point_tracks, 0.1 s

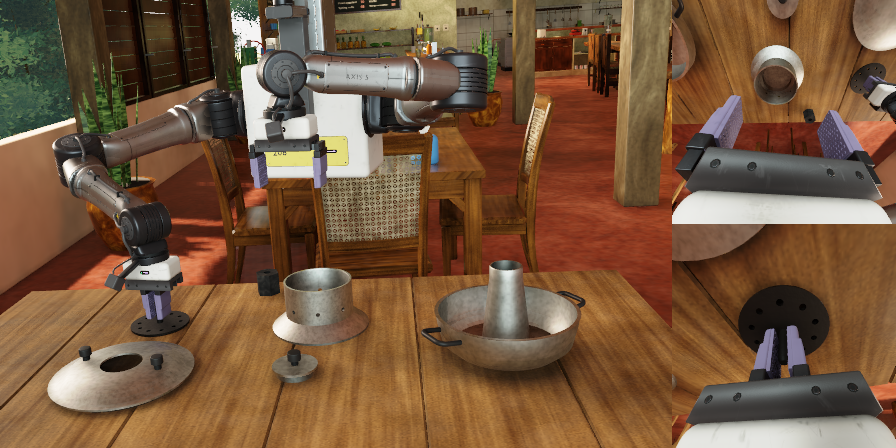R -343 166 1315, 7 96 27, -97 0 26, 12. L -76 -75 1137, 7 96 27, -96 -1 28, 94. Base. Camera 526, -7 -96 -27
0: (148.4, 249.8, 1.282)
1: (164.7, 309.2, 1.310)
2: (149.9, 308.6, 1.319)
10: (283.0, 105.5, 1.104)
11: (257.6, 178.1, 1.153)
12: (321.9, 177.8, 1.121)
base: (0.000, 0.000, 0.000)

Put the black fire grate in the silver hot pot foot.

0: (147.9, 247.3, 1.281)
1: (161.6, 306.7, 1.311)
2: (152.1, 306.3, 1.316)
10: (285.9, 105.4, 1.103)
11: (260.4, 178.1, 1.152)
12: (324.8, 177.8, 1.119)
